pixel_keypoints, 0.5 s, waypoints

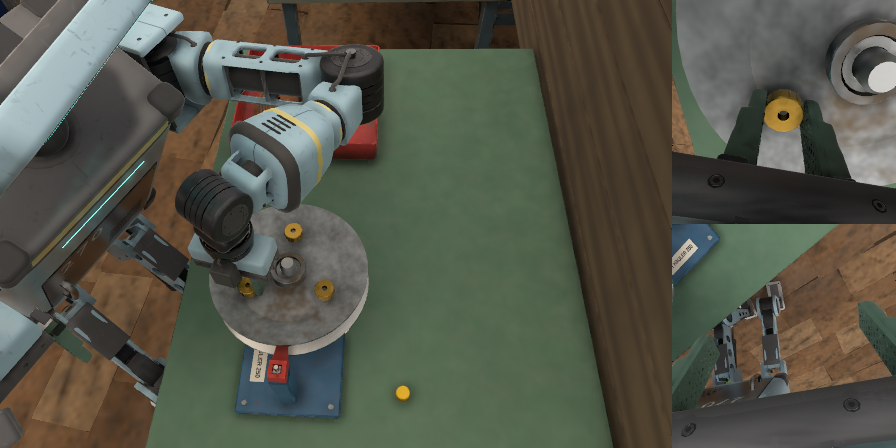R -298 178 534, 6 55 83, -49 74 -45, 110. L -135 91 825, 6 55 84, 96 21 -20, 27. Base. Camera 882, -6 -55 -84

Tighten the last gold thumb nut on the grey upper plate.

R132706500 L394527499431590500392586496 B500500500
